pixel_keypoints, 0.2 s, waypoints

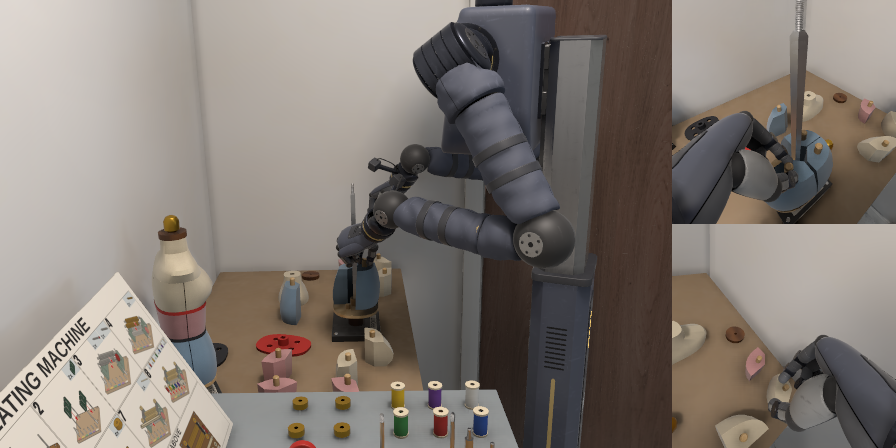R 107 4 1721, -15 97 19, -43 -23 87, 11, tips 15 28 124, 15 65 125, 6 44 74, -10 40 66, -22 39 59. L 60 79 1439, 23 65 73, 93 8 -36, 1, tips 15 -33 125, 16 -55 126, 6 -45 63, -10 -43 56, -22 -42 51. Base. Camera 680, -3 -96 -29

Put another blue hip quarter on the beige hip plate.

R546435499541503502537500498t500500500i500500500m500500500r500500500l500500499 L514499500529553501523551499t502489497i501510497m500501500r500500500l501500501 B500500500
